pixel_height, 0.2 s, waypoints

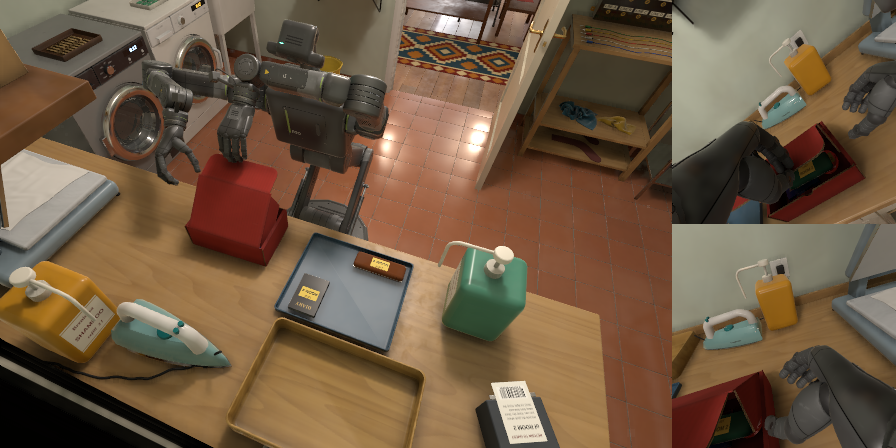R -406 735 770, 53 67 -51, -74 8 -67, 53, tips 15 13 125, 21 80 125, 4 80 125, -12 81 121, -27 82 109. L -263 674 786, -5 99 -15, 32 16 93, 1, tips 15 -41 122, 21 -56 124, 4 -58 125, -12 -54 122, -27 -56 109. Base. Camera 897, 2 77 63, 100 -3 0

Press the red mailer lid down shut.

R175187167516483489499t500500499i500499500m500500500r500500500l500500500 L232155222500500500499t500499500i500501500m500501499r500500500l500499500 B500500500
